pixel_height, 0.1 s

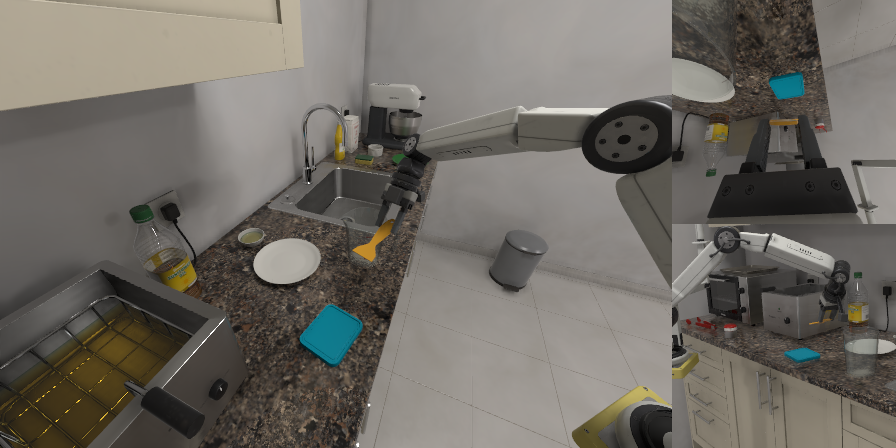R 123 358 503, -36 84 -41, 76 0 -66, 32. Camera 554, 0 58 82, 100 0 0

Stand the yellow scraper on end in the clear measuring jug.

R385213225511487492495
